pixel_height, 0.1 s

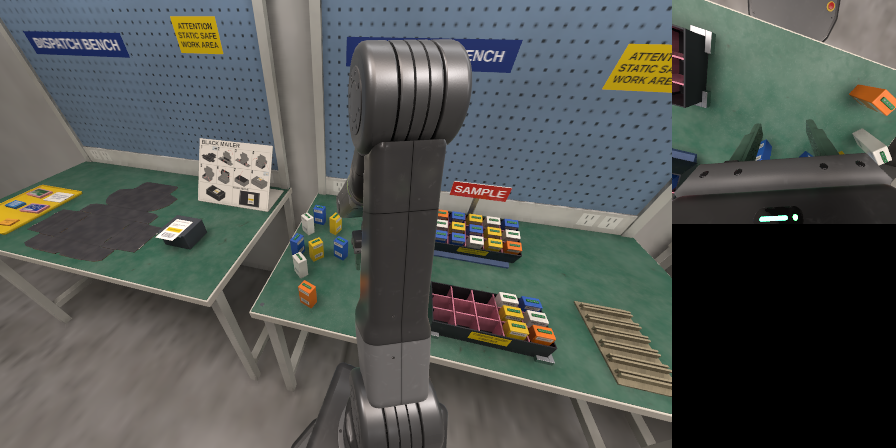R 101 576 514, 0 100 0, -99 0 -14, 62. Base. Camera 727, 0 63 77, 100 0 0

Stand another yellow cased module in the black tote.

R369263151500500500500 B502550545
